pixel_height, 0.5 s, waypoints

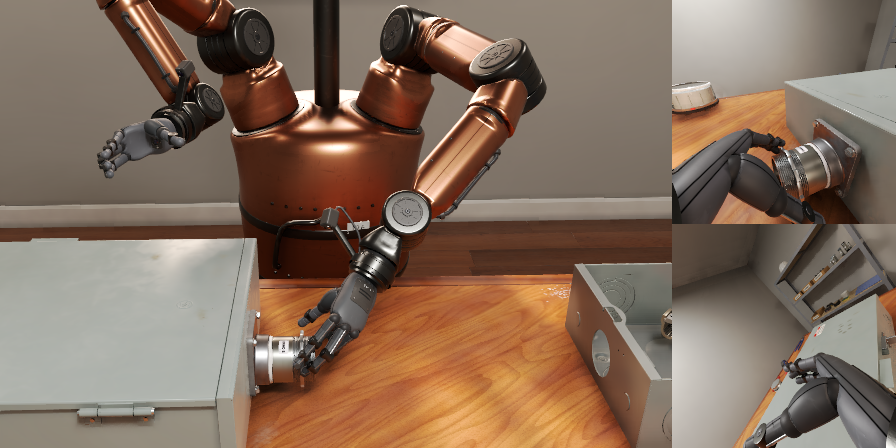R -263 344 943, 35 -5 -94, -93 11 -35, 81, tips 13 -10 103, 18 89 104, 3 90 105, -11 90 102. L -43 565 807, -71 71 -2, -4 -1 100, 81, tips 13 11 103, 20 -89 104, 5 -89 106, -8 -34 55. Camera 634, 0 44 90, 100 0 0

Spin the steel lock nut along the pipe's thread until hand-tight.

R142148291500500500500 L301306087500500500497t500501500i500499500m501500500r500500500
